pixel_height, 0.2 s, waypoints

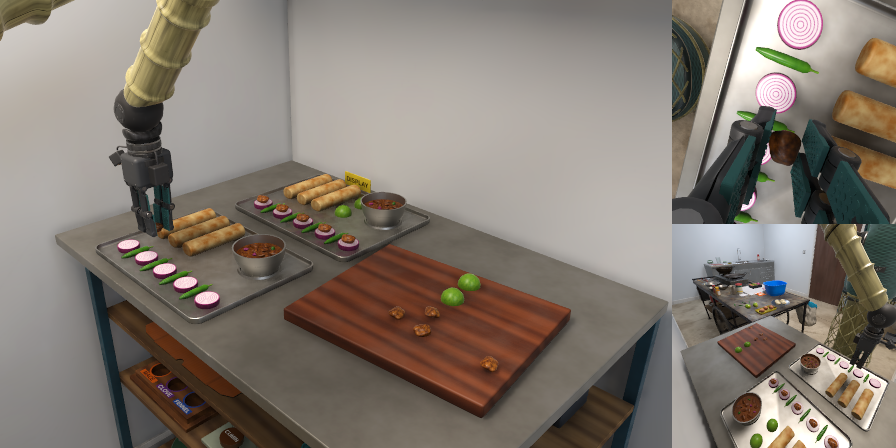R -362 546 1148, 0 100 0, 67 0 74, 26. Base. Camera 639, 0 43 90, 100 0 0

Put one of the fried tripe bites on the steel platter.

R138217089500503501498 B501500499
